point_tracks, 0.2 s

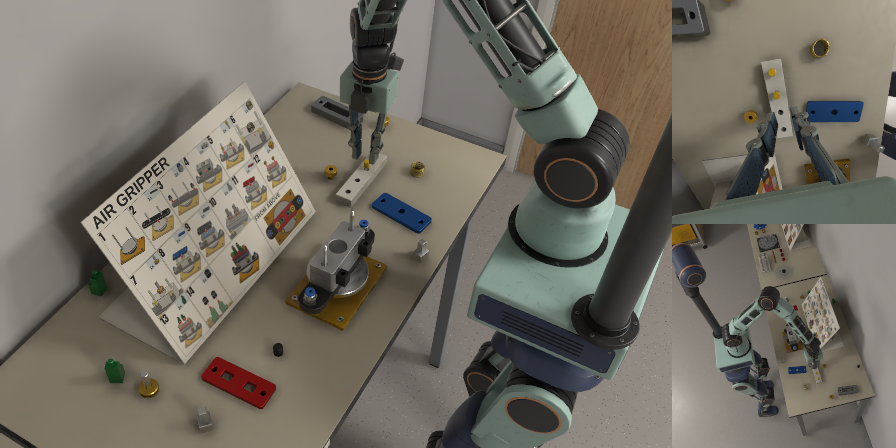R 59 -148 1475, -1 70 71, 91 30 -28, 24. Base. Camera 1054, 1 -69 -72
0: (367.1, 100.3, 1.390)
1: (354.4, 146.4, 1.481)
2: (374.9, 152.3, 1.469)
base: (0.000, 0.000, 0.000)

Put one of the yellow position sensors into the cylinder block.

0: (369.0, 100.6, 1.416)
1: (355.8, 145.4, 1.508)
2: (376.1, 151.3, 1.496)
